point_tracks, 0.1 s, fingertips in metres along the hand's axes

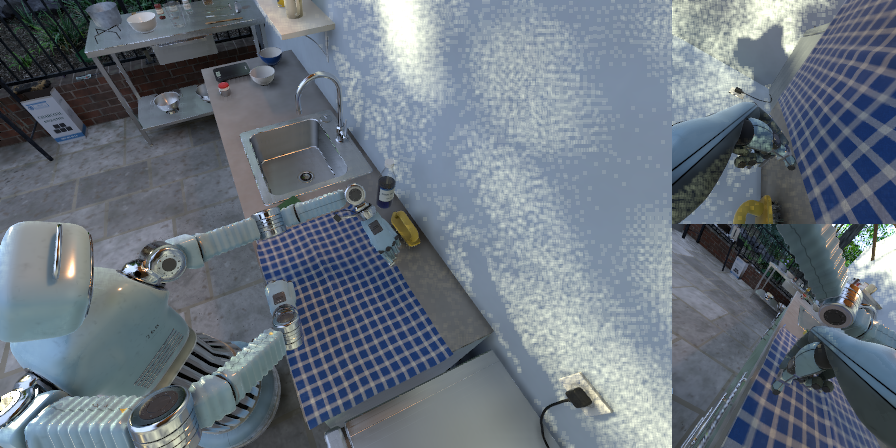R -181 243 965, 3 57 82, -37 -76 54, 8, tips 17 66 127, 16 111 127, 7 69 82, -9 63 71, -20 60 63. L 173 109 1049, 31 45 84, -44 -72 54, 7, tips 18 -67 126, 16 -112 127, 7 -69 82, -9 -63 72, -20 -61 63. Camera 1885, -3 -60 -80
0: (269.5, 284.7, 0.866)
1: (278.7, 304.0, 0.958)
2: (276.3, 296.1, 0.973)
3 thumb: (0.017, 0.066, 0.127)
4 index: (0.016, 0.111, 0.127)
5 middle: (0.007, 0.069, 0.082)
6 ring: (-0.009, 0.063, 0.071)
7 little: (-0.020, 0.060, 0.063)
10: (379.0, 240.8, 0.949)
11: (383.4, 251.7, 1.057)
12: (387.6, 257.8, 1.042)
13 thumb: (0.018, -0.067, 0.126)
14 index: (0.016, -0.112, 0.127)
15 middle: (0.007, -0.069, 0.082)
16 ring: (-0.009, -0.063, 0.072)
17 little: (-0.020, -0.061, 0.063)

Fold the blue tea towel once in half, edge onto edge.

0: (273.2, 292.6, 0.868)
1: (282.2, 311.9, 0.958)
2: (279.5, 304.3, 0.972)
3 thumb: (0.017, 0.067, 0.127)
4 index: (0.016, 0.112, 0.128)
7 little: (-0.020, 0.061, 0.062)
10: (381.6, 248.0, 0.950)
11: (386.2, 258.7, 1.057)
12: (390.1, 264.7, 1.042)
13 thumb: (0.017, -0.067, 0.126)
15 middle: (0.007, -0.068, 0.082)
17 little: (-0.020, -0.061, 0.062)
